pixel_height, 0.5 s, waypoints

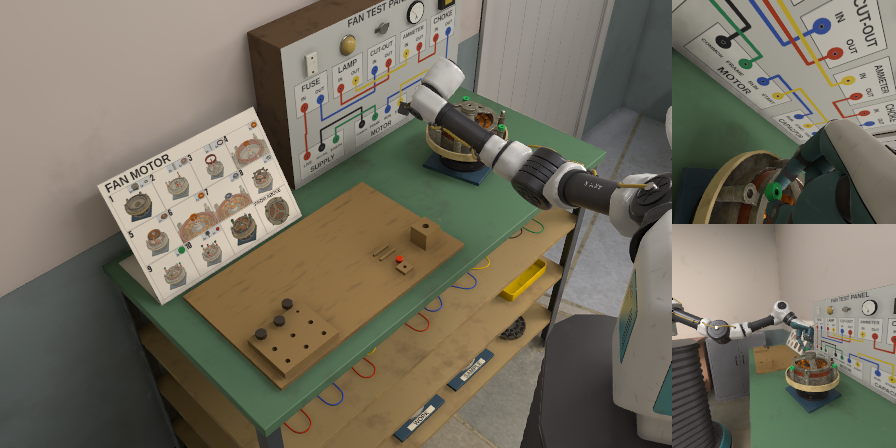R 215 926 1412, 36 91 20, -40 -4 91, 3, tips 14 33 124, 16 57 125, 7 45 63, -10 43 56, -22 42 51. Base. Camera 1098, -3 67 74, 100 4 0

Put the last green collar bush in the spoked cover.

R438118162501499500497t502512496i502488496m500500500r500500500l500500500 B500500500
